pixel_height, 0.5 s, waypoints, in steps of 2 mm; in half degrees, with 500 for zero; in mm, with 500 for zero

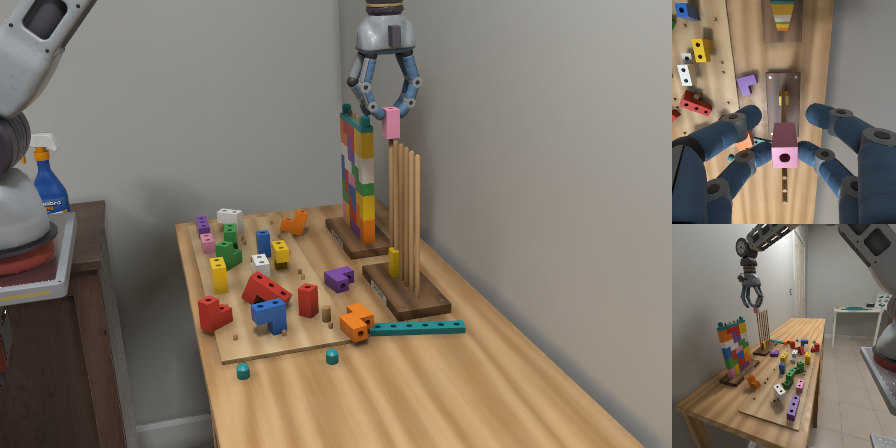R 74 244 1199, 1 100 1, 96 -1 28, 36, tips 18 -26 147, 18 26 147, -18 17 148, -18 -17 148. Camera 1386, -1 35 94, 100 4 0

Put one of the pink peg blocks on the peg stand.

R386150534500500500501t500500500i500500500m500484494r500515494
